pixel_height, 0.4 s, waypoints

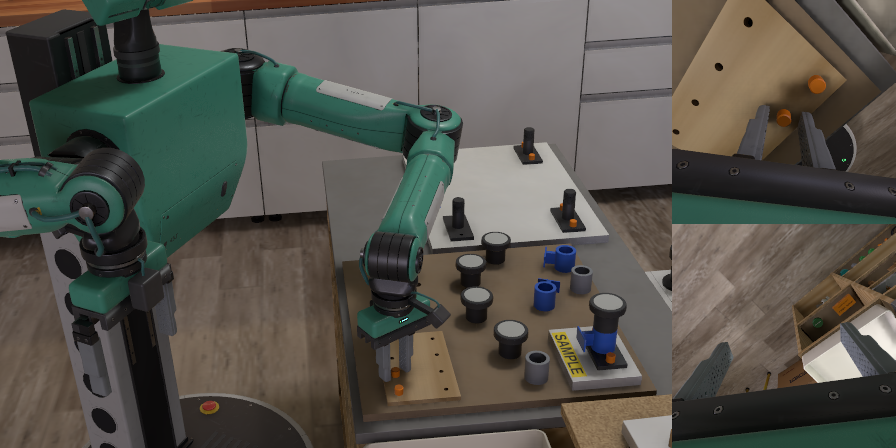R -262 612 829, 0 100 0, 46 0 89, 110. L 48 905 1156, -1 100 0, -83 -1 -56, 30. Base. Camera 942, -3 48 88, 100 5 0

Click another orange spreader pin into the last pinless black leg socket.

R134352331500500500500 L394366040500500500470 B500500500
